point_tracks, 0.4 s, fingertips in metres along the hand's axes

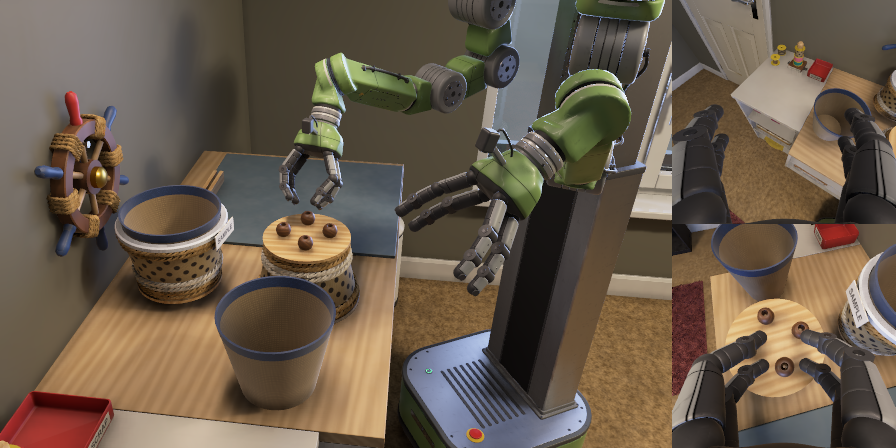R -60 -50 1224, -24 97 -11, -94 -20 29, 36, tips 19 -26 147, 18 26 147, -18 26 147, -18 -26 146. L 130 26 793, -74 67 7, -37 -49 78, 126, tips 18 74 147, 18 -74 147, -18 -74 147, -18 74 147. Base. Camera 1613, 2 -85 -53
0: (319.2, 138.5, 1.237)
1: (317.7, 199.8, 1.216)
2: (291.3, 194.5, 1.232)
3 thumb: (0.019, -0.026, 0.147)
4 index: (0.018, 0.026, 0.147)
5 middle: (-0.018, 0.026, 0.147)
6 ring: (-0.018, -0.026, 0.146)
10: (509.9, 179.4, 0.785)
11: (410.6, 215.5, 0.850)
12: (469.1, 276.0, 0.736)
13 thumb: (0.018, 0.074, 0.147)
14 index: (0.018, -0.074, 0.147)
15 middle: (-0.018, -0.074, 0.147)
16 ring: (-0.018, 0.074, 0.147)
base: (0.000, 0.000, 0.000)

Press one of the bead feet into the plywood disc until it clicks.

0: (319.2, 140.3, 1.240)
1: (314.5, 200.8, 1.220)
2: (294.7, 196.9, 1.232)
3 thumb: (0.019, -0.018, 0.147)
4 index: (0.018, 0.019, 0.147)
5 middle: (-0.018, 0.018, 0.147)
6 ring: (-0.018, -0.019, 0.146)
10: (509.9, 179.5, 0.785)
11: (410.6, 215.5, 0.850)
12: (469.1, 276.2, 0.736)
